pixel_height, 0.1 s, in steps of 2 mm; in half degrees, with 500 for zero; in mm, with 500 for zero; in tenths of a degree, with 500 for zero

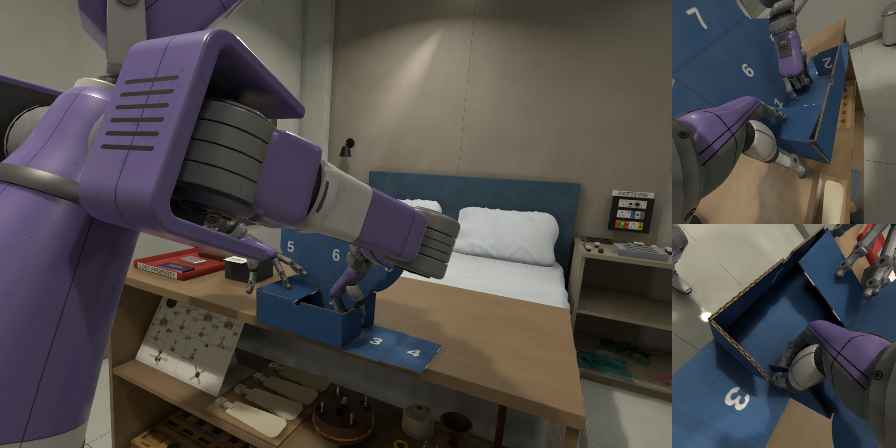R 71 362 867, 42 91 0, -81 38 46, 0, tips 19 39 124, 21 53 121, 5 48 115, -9 109 120. L -165 313 935, 10 99 3, -98 11 -18, 96, tips 25 -10 125, 31 -107 124, 4 -153 102, -17 -145 97. Base. Camera 1192, 1 15 99, 100 -6 0

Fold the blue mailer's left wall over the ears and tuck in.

R358325408494499497500t492526488i500489495m500497500r504500500 L266284438500526507500t505501499i504505501r500500500 B500500500
